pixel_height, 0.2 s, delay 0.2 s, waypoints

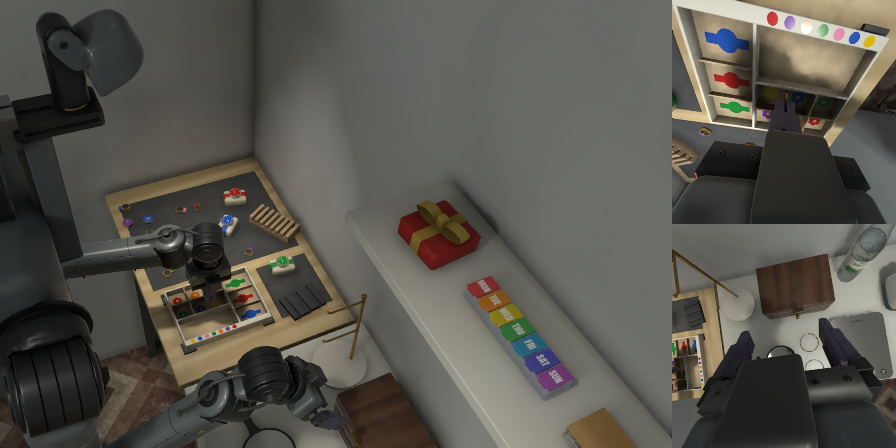R 88 1099 600, 52 81 27, 46 0 -89, 94. L -175 1334 988, -3 100 7, -89 0 -45, 2. Base. Camera 1382, 7 73 68, 100 -10 0

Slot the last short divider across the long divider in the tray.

R324397282 L208296040500500500498 B500500500
